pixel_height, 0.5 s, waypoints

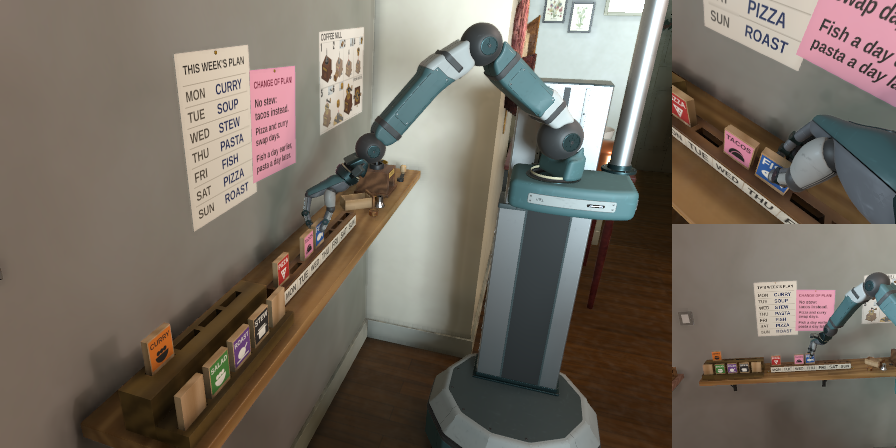R -45 512 1195, -9 94 -34, -97 0 26, 9, tips 15 34 125, 21 59 125, 4 57 126. Base. Camera 607, 0 39 92, 100 0 0

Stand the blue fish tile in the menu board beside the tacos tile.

R317226091500500500491t499504499i500498500m500497499 B500500500
